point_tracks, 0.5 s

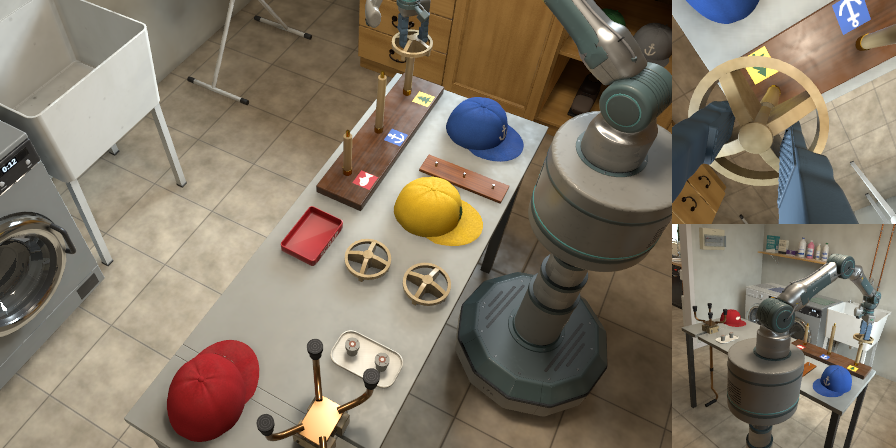R 208 -547 1909, 1 61 79, -97 21 -15, 45. Base. Camera 1422, 0 -61 -80
0: (407.2, 6.2, 1.814)
1: (414.4, 39.5, 1.914)
2: (393.8, 43.2, 1.904)
base: (0.000, 0.000, 0.000)

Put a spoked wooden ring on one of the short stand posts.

0: (407.0, 10.3, 1.824)
1: (412.7, 43.6, 1.923)
2: (395.1, 46.7, 1.914)
